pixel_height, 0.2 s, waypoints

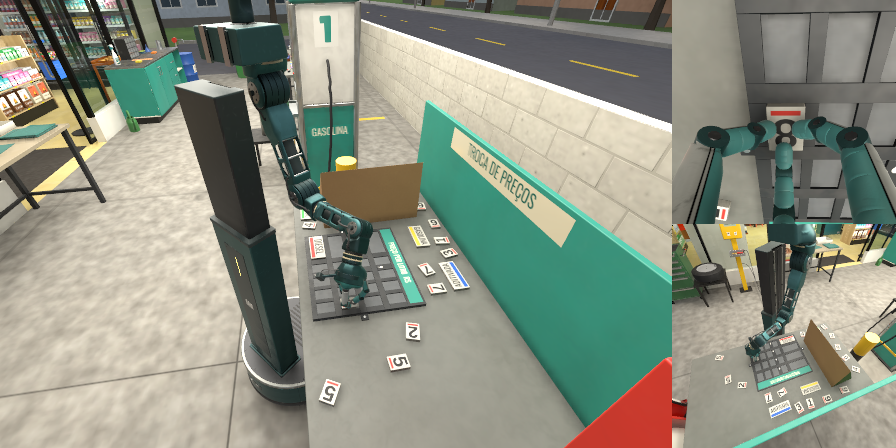R 27 793 648, 0 100 -2, 38 2 93, 18, tips 0 -18 151, 16 9 150, -14 8 150. Base. Camera 819, -1 60 80, 100 2 0

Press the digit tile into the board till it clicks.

R350301012502500500493t500502500i496497500m503498499 B501500499
